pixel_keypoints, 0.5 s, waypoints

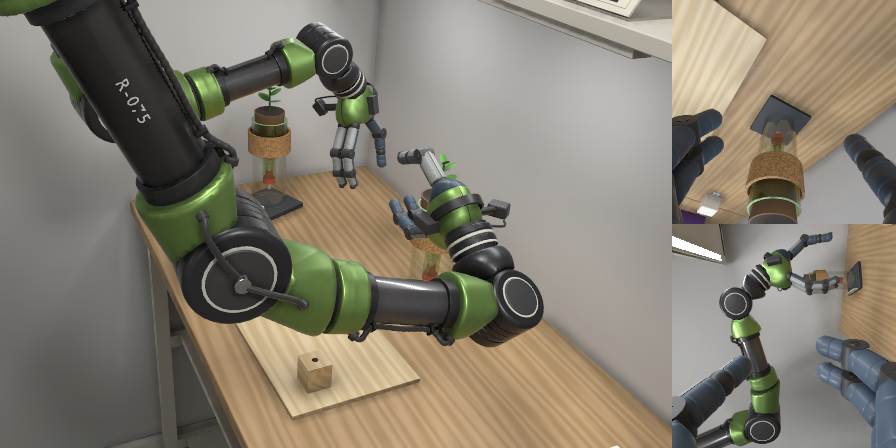R 94 -56 1007, -43 -41 81, 1 89 46, 50, tips 0 -34 145, 12 33 147, -12 33 147. L 51 -99 1325, 14 92 36, 57 -37 74, 95, tips 0 57 146, 12 -55 147, -12 -55 147. Camera 778, 5 -88 -48

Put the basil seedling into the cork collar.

done
